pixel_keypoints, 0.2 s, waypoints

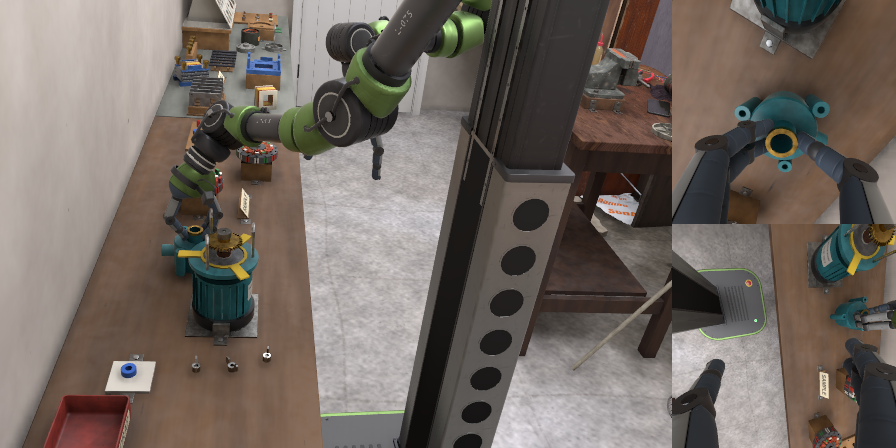R 15 -124 1332, -35 87 34, -93 -27 -26, 126, tips 0 -75 146, 12 74 147, -12 74 147. L -288 16 1349, -8 86 50, -88 17 -44, 21, tips 0 19 144, 12 -19 146, -12 -20 146. Base. Camera 1607, 9 -86 -51

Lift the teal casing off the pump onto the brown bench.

R529323499540422499473390499i500500500m500500500 L358436502352517505365513500t500473486i500522491m500524490 B499500500
